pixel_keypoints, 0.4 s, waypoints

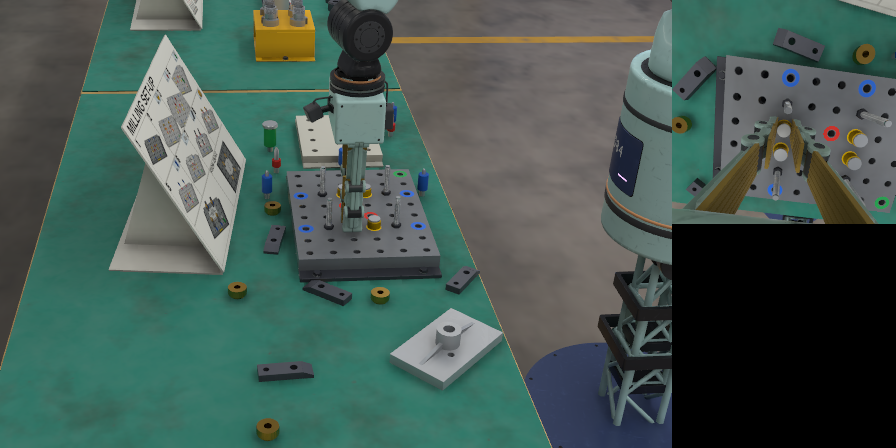R 27 -16 1727, -3 86 50, -10 -50 86, 22. Camera 904, 3 -86 -50

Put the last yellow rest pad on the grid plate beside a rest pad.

R517394500516498497513474503
